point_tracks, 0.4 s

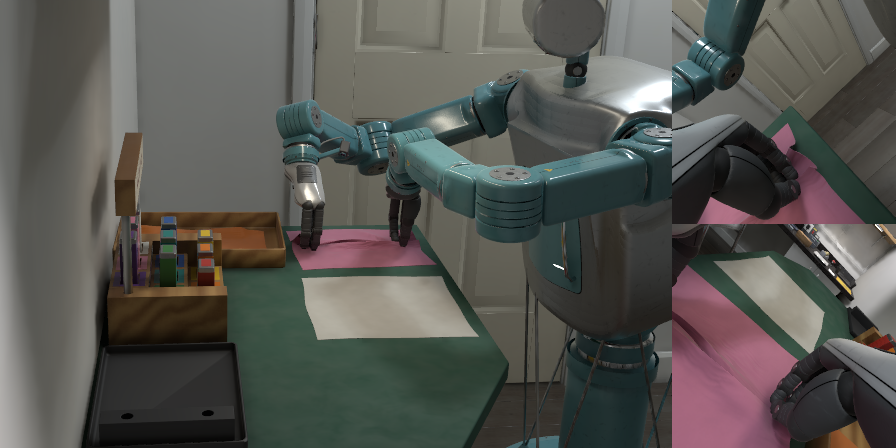R -46 32 1771, -4 95 32, 12 32 -94, 0, tips 17 49 119, 21 58 124, 4 50 123. L 119 29 1795, -4 94 33, 12 33 -94, 0, tips 16 -44 122, 21 -57 124, 5 -60 123. Base. Camera 1416, 4 -95 -32
0: (311.5, 175.6, 1.733)
1: (308.7, 239.1, 1.780)
2: (309.8, 242.8, 1.761)
3: (0.017, 0.049, 0.119)
4: (0.021, 0.058, 0.124)
5: (0.004, 0.050, 0.123)
10: (405.6, 175.1, 1.756)
11: (402.4, 241.2, 1.786)
12: (400.4, 237.3, 1.805)
13: (0.016, -0.044, 0.122)
14: (0.021, -0.057, 0.124)
15: (0.005, -0.060, 0.123)
base: (0.000, 0.000, 0.000)

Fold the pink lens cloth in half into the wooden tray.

0: (310.7, 175.1, 1.734)
1: (307.9, 238.2, 1.782)
2: (309.0, 242.1, 1.764)
3: (0.017, 0.053, 0.117)
4: (0.021, 0.049, 0.121)
5: (0.004, 0.049, 0.122)
10: (405.5, 174.7, 1.756)
11: (402.7, 241.0, 1.785)
12: (400.6, 237.2, 1.804)
13: (0.018, -0.054, 0.117)
14: (0.020, -0.046, 0.120)
15: (0.005, -0.058, 0.123)
